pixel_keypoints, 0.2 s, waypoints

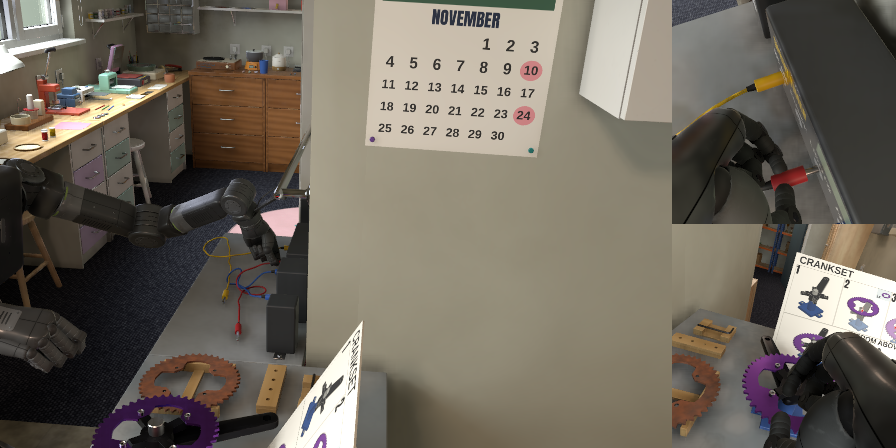R -404 200 981, 34 68 65, 94 -19 -29, 7, tips 17 31 106, 18 62 108, 6 44 74, -10 40 66, -22 39 60. L -148 111 1660, 35 94 1, -2 2 -100, 1, tips 17 -35 105, 19 -57 107, 7 -45 63, -10 -43 55, -22 -42 50. Base. Camera 1578, 4 -93 -36

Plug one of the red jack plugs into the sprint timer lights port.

R180625500224698501241695499t499500500i500500500m500500500r500500500l500500500 L429498499445565501446564497t503483491i503516490m500502501r500500500l500500500 B500499500
